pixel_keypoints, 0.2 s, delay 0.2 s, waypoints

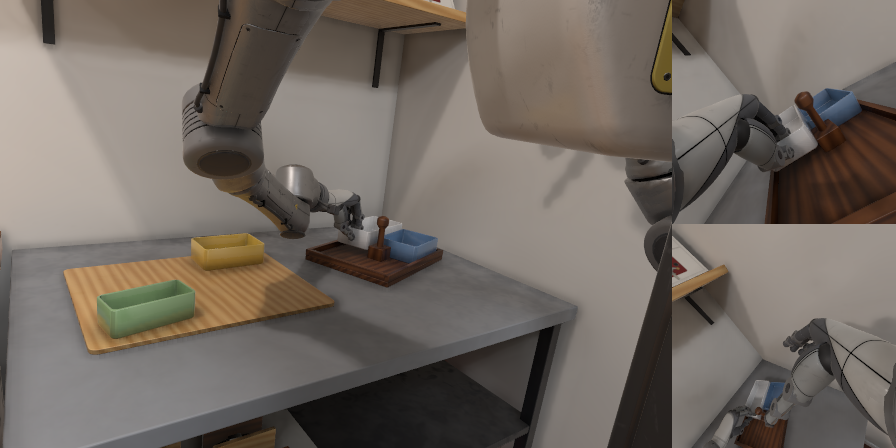R 343 -255 851, -73 36 58, 60 -7 80, 104, tips 9 -10 133, 25 112 135, 7 113 135, -11 113 131. L 40 22 1099, 24 78 58, -58 59 -55, 0, tips 17 -42 133, 25 -57 135, 7 -57 135, -11 -59 131. Base. Camera 352, 10 -96 -25

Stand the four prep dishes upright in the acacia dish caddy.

R752236500i500500500r500500500 L504459504512523505517515504t502463479i495524487m498513493r500505498 B500500499
